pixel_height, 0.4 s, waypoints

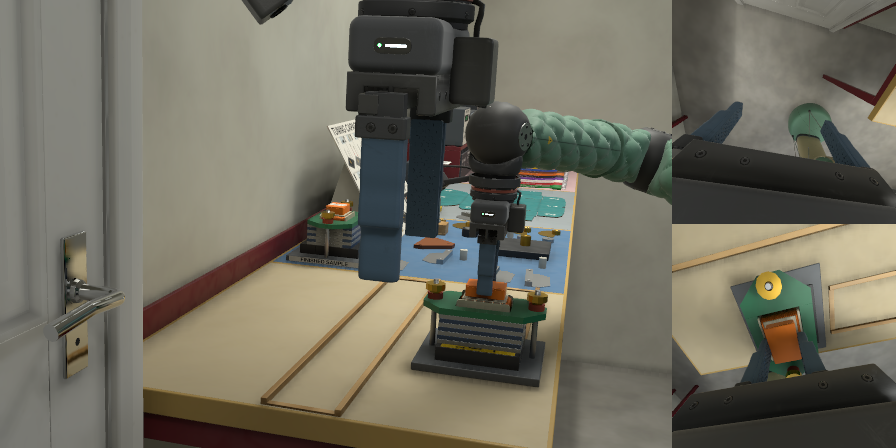R 224 306 1171, 0 100 0, 28 0 96, 37. L 43 102 488, 0 100 0, 28 0 96, 110. Base. Camera 422, 1 19 98, 100 -4 0

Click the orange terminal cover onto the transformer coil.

R485290103500500500463 L403234320 B500500500
